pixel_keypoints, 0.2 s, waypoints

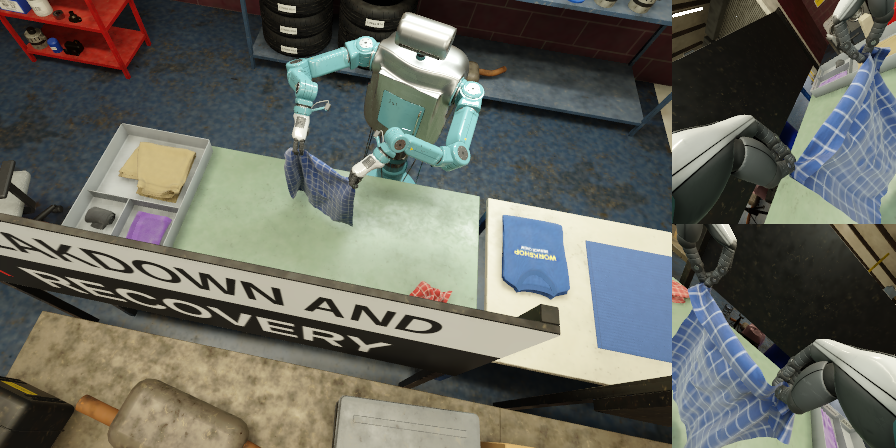R -134 -280 1508, -10 62 78, -23 75 -63, 0, tips 13 47 121, 22 55 125, 4 55 124. L 72 -149 1452, -21 55 81, 79 -39 47, 0, tips 17 -47 121, 22 -56 126, 4 -50 122. Base. Camera 1585, 5 -46 -89

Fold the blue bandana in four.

R456358498457395496454400495t506524487i497478489m501489495 L519414497512446495507449494t503475486i497524488m500505497 B500500500
